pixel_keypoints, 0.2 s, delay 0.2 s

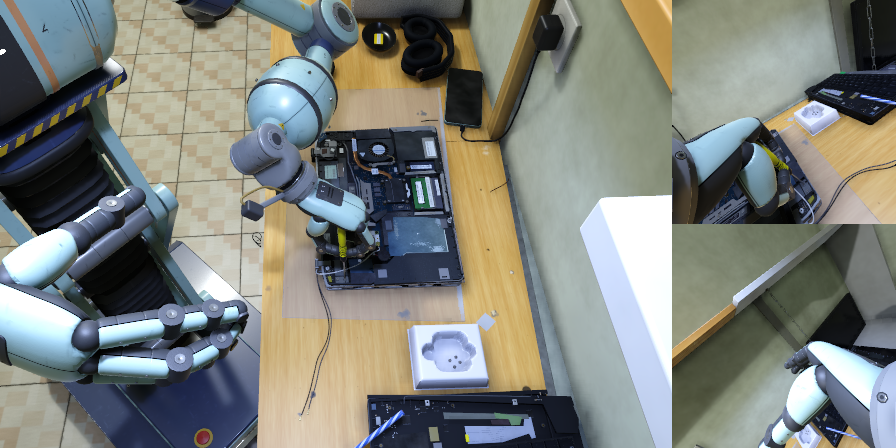R -108 22 369, 68 -37 63, 67 67 -34, 96, tips 15 -12 123, 21 106 124, 4 106 125, -13 107 122. L 14 49 853, 9 69 71, -99 -3 15, 1, tips 18 -34 106, 19 -56 108, 6 -45 62, -10 -43 55. Camera 814, 1 -55 -84

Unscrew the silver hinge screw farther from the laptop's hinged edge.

R150684500 L502462502500545502517546502t500504500i500497500m500501501r500500500
